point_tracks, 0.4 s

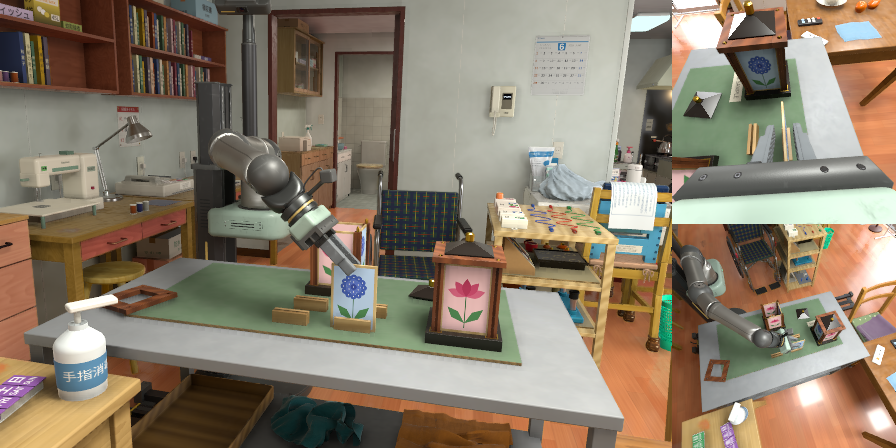R 26 75 941, 68 74 -2, -24 19 -95, 25. Base. Camera 395, 2 -98 -20
0: (304.9, 215.7, 0.944)
1: (351.9, 260.9, 0.963)
2: (346.6, 267.6, 0.920)
base: (0.000, 0.000, 0.000)

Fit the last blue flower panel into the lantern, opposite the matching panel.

0: (304.8, 215.8, 0.944)
1: (350.4, 262.9, 0.950)
2: (348.0, 265.8, 0.931)
